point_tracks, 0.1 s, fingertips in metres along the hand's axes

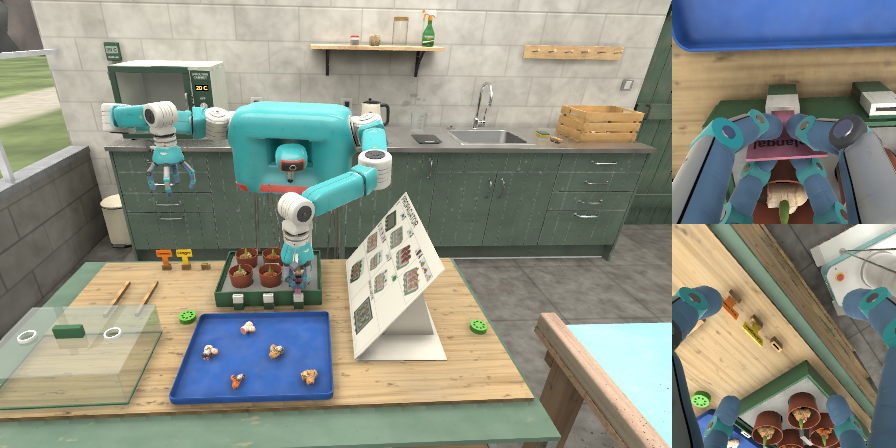R -498 -117 1191, -3 89 45, 98 -5 17, 96, tips 0 -56 123, 54 0 123, 0 53 123, -55 0 123. L -101 155 1028, -2 89 45, -69 31 -66, 9, tips 0 12 123, 11 0 123, 0 -11 123, -10 0 124. Base. Camera 692, 2 -90 -45
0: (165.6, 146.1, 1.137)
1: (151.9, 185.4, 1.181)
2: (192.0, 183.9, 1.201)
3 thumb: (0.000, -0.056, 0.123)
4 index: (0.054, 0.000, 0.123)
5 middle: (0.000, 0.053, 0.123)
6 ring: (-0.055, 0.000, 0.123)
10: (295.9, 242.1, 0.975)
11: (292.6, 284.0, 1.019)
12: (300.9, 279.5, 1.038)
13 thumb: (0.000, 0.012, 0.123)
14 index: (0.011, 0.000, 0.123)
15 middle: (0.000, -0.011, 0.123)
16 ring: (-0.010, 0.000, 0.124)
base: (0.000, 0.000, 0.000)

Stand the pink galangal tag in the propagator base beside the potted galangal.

0: (181.6, 158.2, 1.127)
1: (171.0, 195.9, 1.182)
2: (204.3, 197.2, 1.179)
3 thumb: (0.000, -0.051, 0.123)
4 index: (0.042, 0.000, 0.123)
5 middle: (0.000, 0.041, 0.123)
6 ring: (-0.044, 0.000, 0.123)
10: (295.9, 239.4, 0.972)
11: (289.7, 283.2, 1.009)
12: (303.8, 275.7, 1.042)
13 thumb: (0.000, 0.023, 0.123)
14 index: (0.023, 0.000, 0.123)
15 middle: (0.000, -0.022, 0.123)
16 ring: (-0.023, 0.000, 0.124)
